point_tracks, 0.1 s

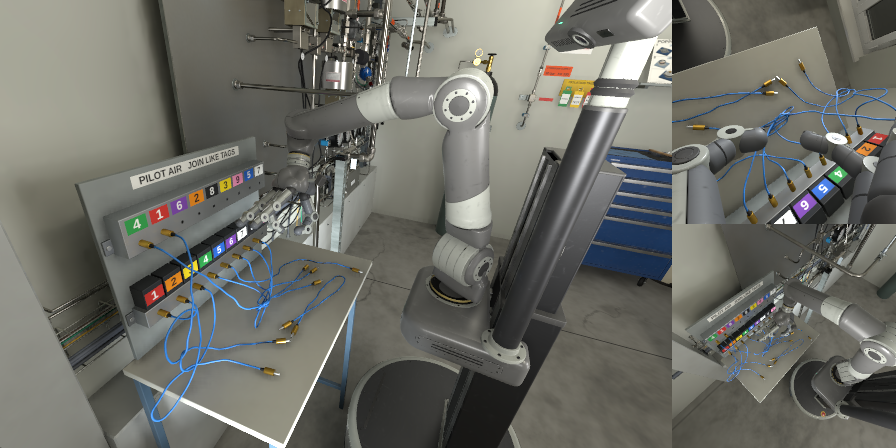R -122 23 786, -12 99 -4, -67 -11 -73, 35, tips 0 -30 158, 30 124 157, 0 28 160, -30 125 157. Camera 1353, 6 -89 -45
0: (294.0, 186.5, 0.791)
1: (296.2, 232.8, 0.806)
2: (279.6, 230.9, 0.766)
3: (0.000, -0.030, 0.158)
4: (0.030, 0.124, 0.157)
5: (0.000, 0.028, 0.160)
6: (-0.030, 0.125, 0.157)

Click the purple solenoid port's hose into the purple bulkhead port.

0: (306.9, 190.1, 0.838)
1: (310.1, 233.8, 0.853)
2: (293.0, 232.2, 0.821)
4: (0.030, 0.125, 0.157)
